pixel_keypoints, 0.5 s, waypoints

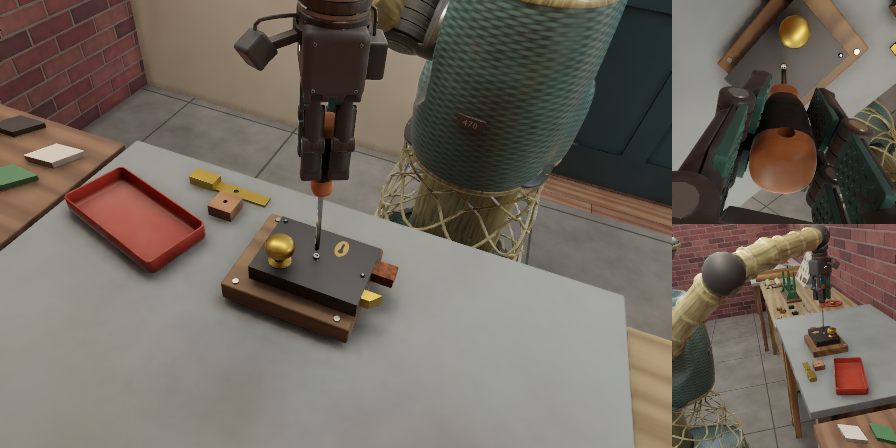R -14 -77 519, -8 70 70, -12 -71 70, 30. Camera 540, 8 -71 -70

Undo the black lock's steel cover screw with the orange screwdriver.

R494229503479394527495386477
